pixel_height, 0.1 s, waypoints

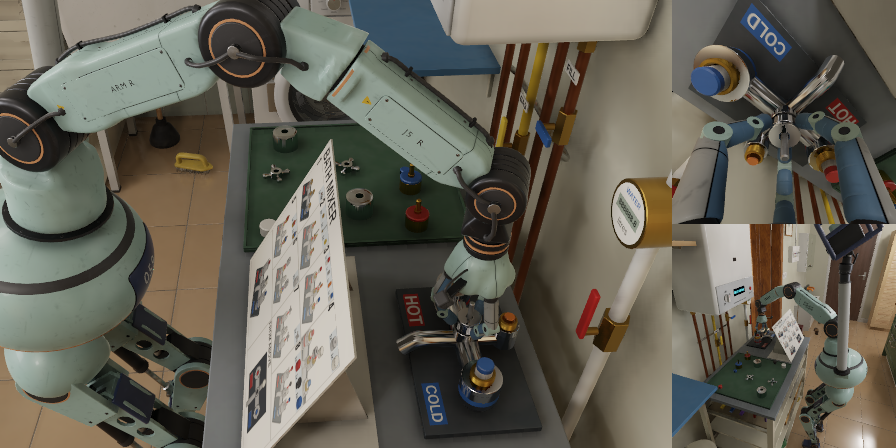R 198 732 611, -1 100 0, -30 0 95, 34, tips 0 -24 146, 21 11 147, -22 14 147. Base. Camera 827, 0 66 75, 100 0 0

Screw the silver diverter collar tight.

R468318096500548500485t500503500i498500500m501499500 B499500500
